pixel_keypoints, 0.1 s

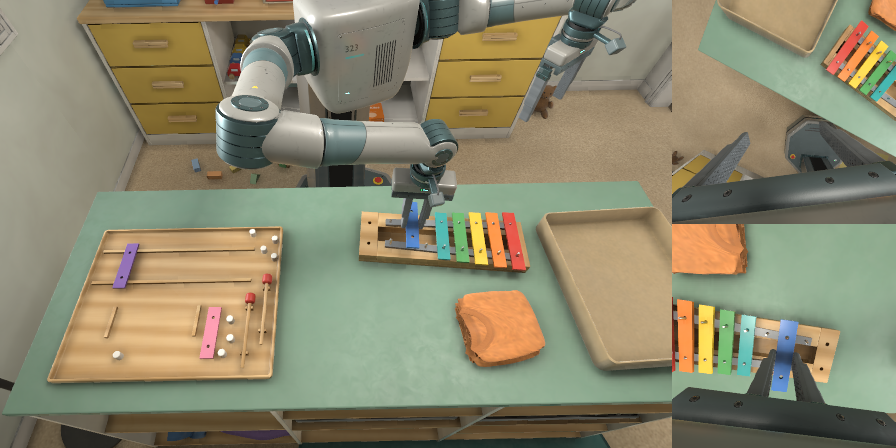R 185 -4 938, 1 56 83, -100 -6 5, 29. L 517 -300 970, 1 57 82, -79 51 -34, 128. Base. Camera 1658, -1 -57 -82

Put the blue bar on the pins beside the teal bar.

R601452519598500517582498517 L726254500 B500500500
